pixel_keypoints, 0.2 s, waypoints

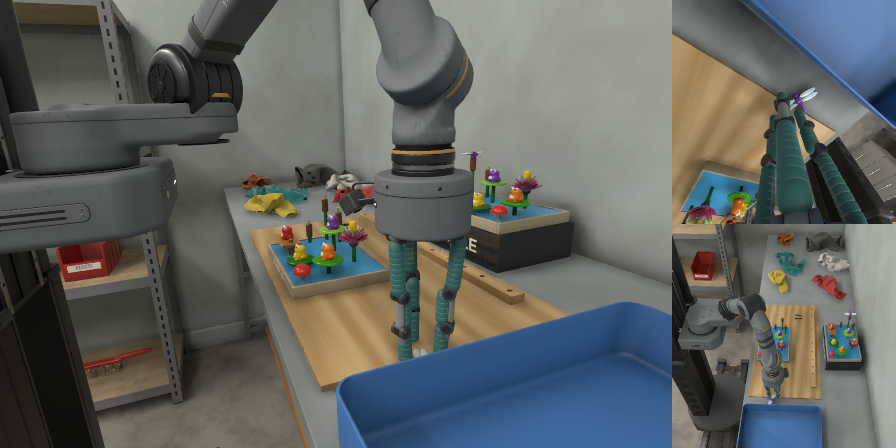R 98 137 440, 4 96 27, 12 26 -96, 33. Base. Camera 279, -5 -96 -26

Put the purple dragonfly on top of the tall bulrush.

R583533502 B500500500
